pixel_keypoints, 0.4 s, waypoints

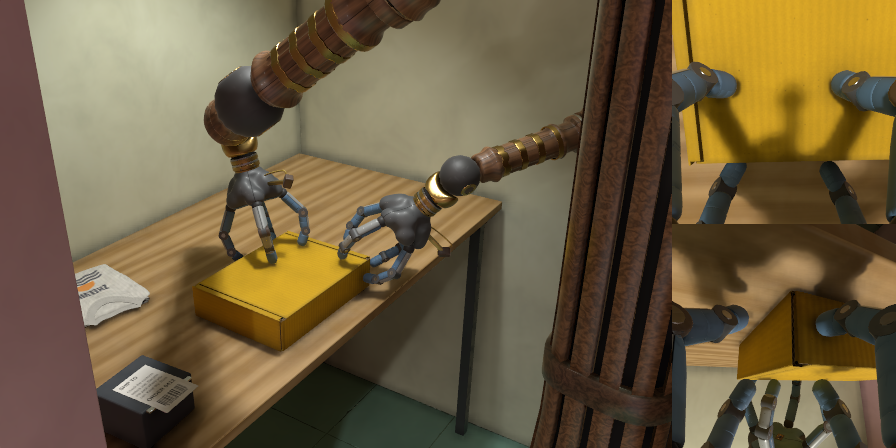R 54 71 1616, -69 59 41, -62 -19 -76, 94, tips 0 -57 179, 51 2 178, 0 57 179, -56 0 179. L -144 51 1637, 26 94 24, 12 22 -97, 115, tips 0 70 179, 69 -1 179, 6 -65 179, -69 0 179. Base. Camera 829, -1 -90 -43

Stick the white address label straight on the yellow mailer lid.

R564498500540553502507541498t500500500i504499501m500500500r501500500 L419455499435545497433521501t500500500i501501500m495496500r500500500 B500500500
